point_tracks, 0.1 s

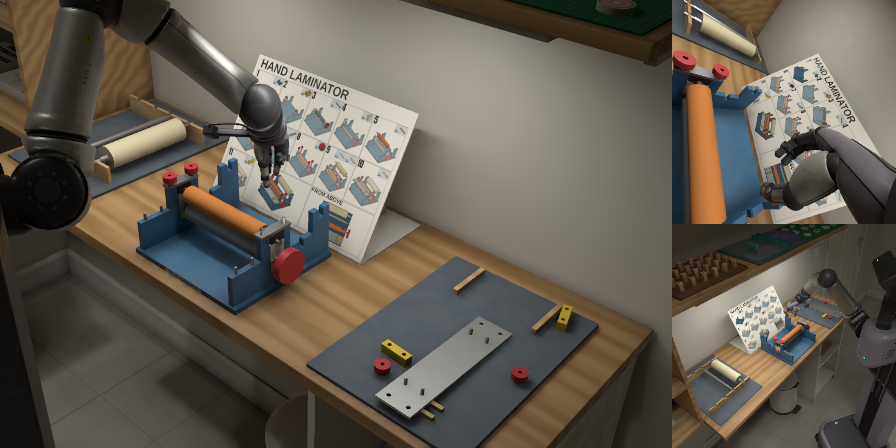R -119 -87 1490, -1 85 53, 17 -52 84, 32, tips 12 17 104, 20 62 105, 5 61 105, -8 33 56. Base. Camera 1779, 2 -84 -54
0: (266.3, 112.1, 1.427)
1: (264.6, 181.0, 1.468)
2: (271.7, 167.2, 1.512)
3: (0.012, 0.017, 0.104)
4: (0.020, 0.062, 0.105)
5: (0.005, 0.061, 0.105)
6: (-0.008, 0.033, 0.056)
base: (0.000, 0.000, 0.000)

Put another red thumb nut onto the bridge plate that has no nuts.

0: (269.9, 113.7, 1.422)
1: (267.7, 182.7, 1.464)
2: (274.7, 168.7, 1.508)
3: (0.012, 0.016, 0.104)
5: (0.005, 0.062, 0.105)
base: (-0.038, -0.021, -0.087)
